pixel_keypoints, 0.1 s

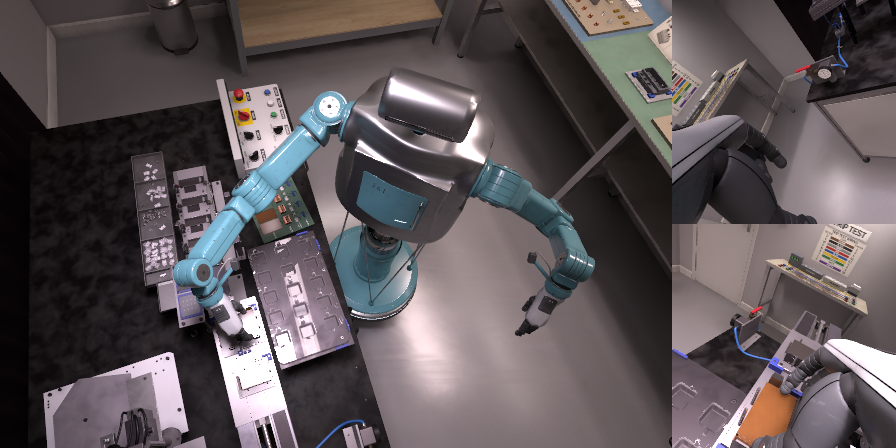R -235 261 1162, 23 33 91, 34 85 -40, 35, tips 15 12 124, 15 80 125, 7 44 64. L 508 263 1213, -6 45 89, 44 -79 43, 39, tips 15 -10 124, 15 -84 125, 6 -44 74. Base. Camera 1634, 6 -44 -89

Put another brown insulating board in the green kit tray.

R389637495407636493412657498t500508499i501492499m500500500 L705624500686626501681658499t499501500i500501500m500500500 B500500500
